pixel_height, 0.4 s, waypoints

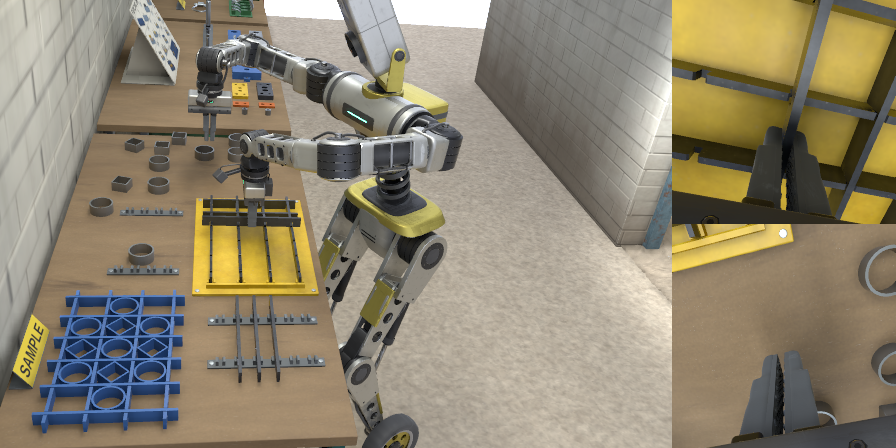R -260 823 1809, 0 100 0, -99 0 -14, 4. L -118 926 1558, -1 100 1, -14 -1 99, 6. Base. Camera 975, 5 51 86, 100 -10 0

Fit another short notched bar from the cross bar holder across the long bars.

R208135152500500500503 L251226029500500500494
